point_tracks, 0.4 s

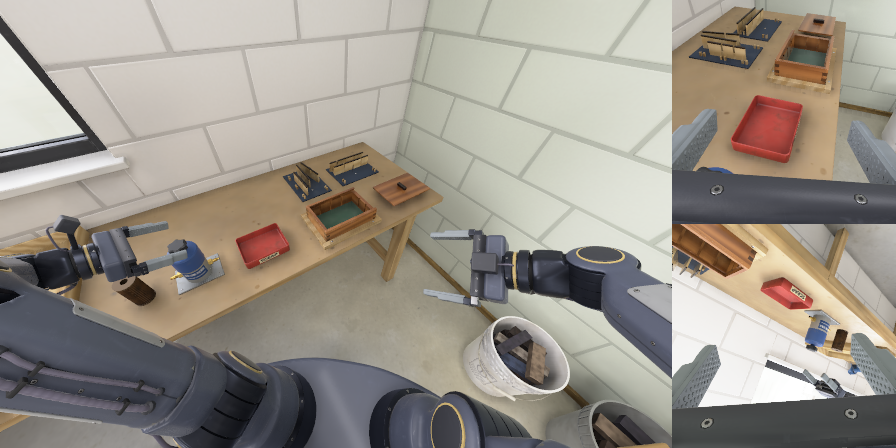R 205 82 466, -72 4 70, -24 92 -29, 110. L -393 38 533, 65 -24 72, 70 55 -45, 110. Base. Camera 671, 0 -68 -73
0: (505.3, 268.7, 0.382)
1: (436.7, 233.2, 0.485)
2: (429.8, 294.4, 0.447)
10: (99.0, 256.8, 0.447)
11: (180.7, 255.8, 0.504)
12: (160.5, 224.1, 0.563)
base: (0.000, 0.000, 0.000)

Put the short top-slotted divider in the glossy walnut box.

0: (505.6, 268.2, 0.384)
1: (437.1, 233.0, 0.487)
2: (430.3, 293.9, 0.448)
10: (100.4, 256.1, 0.448)
11: (181.7, 255.3, 0.505)
12: (161.5, 223.7, 0.564)
base: (0.058, -0.026, 0.122)
